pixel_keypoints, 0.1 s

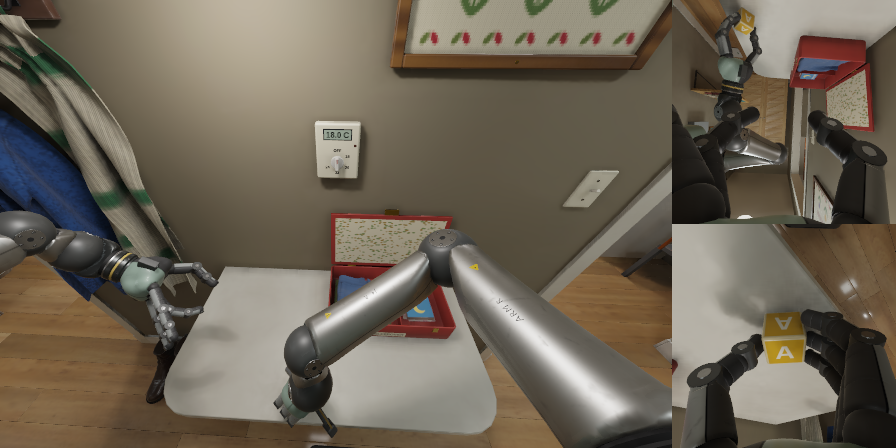R -89 426 565, -19 63 75, -67 47 -57, 36, tips 0 -27 145, 23 25 147, 0 27 147, -23 26 146. L -299 160 505, 82 46 34, 5 -64 76, 49, tips 0 34 145, 23 -103 129, 0 -32 147, -23 -102 129. Base. Camera 723, 0 -77 -64

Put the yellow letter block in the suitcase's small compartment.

R468741481470736477457758492t500508498i500496499m500494499r500495499 L308573500375583505358627495t500500500i500500500m500500500r500500500 B500500500
